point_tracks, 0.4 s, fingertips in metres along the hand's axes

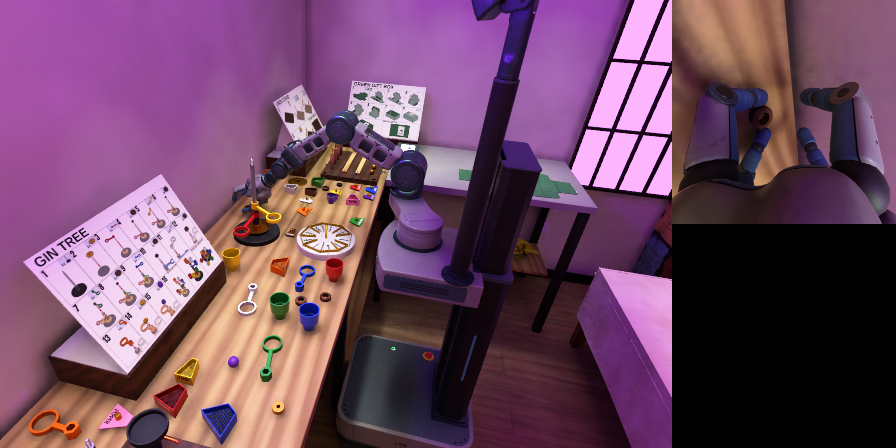R -374 -94 1620, -68 44 59, -16 -87 47, 63, tips 0 -41 157, 42 0 157, 0 41 157, -41 0 157. Base. Camera 802, 4 -86 -51
0: (260.3, 185.5, 1.549)
1: (244.2, 208.7, 1.601)
2: (243.2, 191.5, 1.640)
3 thumb: (0.000, -0.041, 0.157)
4 index: (0.042, 0.000, 0.157)
5 middle: (0.000, 0.041, 0.157)
6 ring: (-0.041, 0.000, 0.157)
base: (0.000, 0.000, 0.000)

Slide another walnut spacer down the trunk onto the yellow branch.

0: (260.4, 186.1, 1.551)
1: (244.2, 208.4, 1.604)
2: (243.4, 192.9, 1.639)
3 thumb: (0.000, -0.037, 0.157)
4 index: (0.037, 0.000, 0.157)
5 middle: (0.000, 0.036, 0.157)
6 ring: (-0.037, 0.000, 0.157)
